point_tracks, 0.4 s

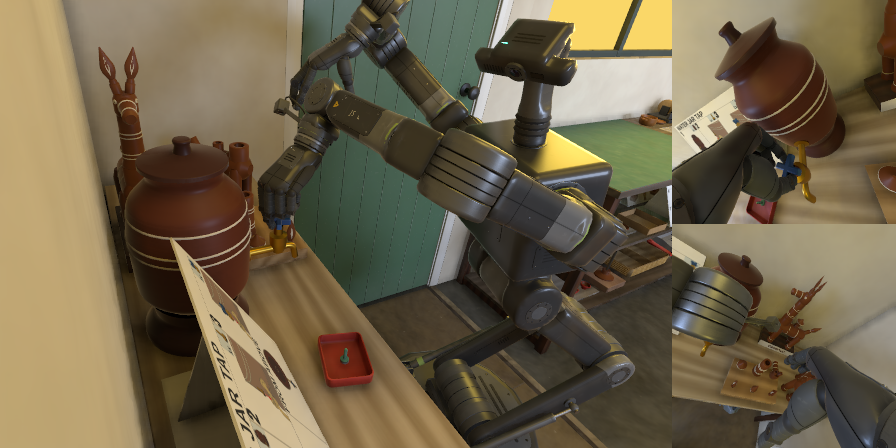R -22 -245 888, -9 85 52, -98 3 -21, 96, tips 15 -12 123, 21 106 124, 4 106 125, -13 107 122, -28 104 102. L -104 -9 785, -9 85 52, 63 -35 69, 8, tips 15 -29 125, 15 -62 126, 6 -43 74, -10 -40 66, -22 -39 60. Camera 596, 9 -85 -52
0: (328.9, 40.8, 0.826)
1: (351.7, 104.2, 0.900)
2: (296.1, 102.6, 0.876)
3: (0.015, -0.012, 0.123)
4: (0.021, 0.106, 0.124)
5: (0.004, 0.106, 0.125)
6: (-0.013, 0.107, 0.122)
7: (-0.028, 0.104, 0.102)
10: (278.9, 156.1, 0.723)
11: (283.0, 215.2, 0.795)
12: (271.6, 220.6, 0.775)
13: (0.015, -0.029, 0.125)
14: (0.015, -0.062, 0.126)
15: (0.006, -0.043, 0.074)
16: (-0.010, -0.040, 0.066)
17: (-0.022, -0.039, 0.060)

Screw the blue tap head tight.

0: (328.9, 40.9, 0.825)
1: (351.7, 104.4, 0.900)
2: (296.0, 102.7, 0.875)
10: (278.8, 156.6, 0.723)
11: (281.9, 217.1, 0.790)
12: (271.9, 219.5, 0.780)
13: (0.018, -0.054, 0.116)
14: (0.020, -0.039, 0.116)
15: (0.006, -0.043, 0.071)
16: (-0.010, -0.041, 0.063)
17: (-0.021, -0.040, 0.058)
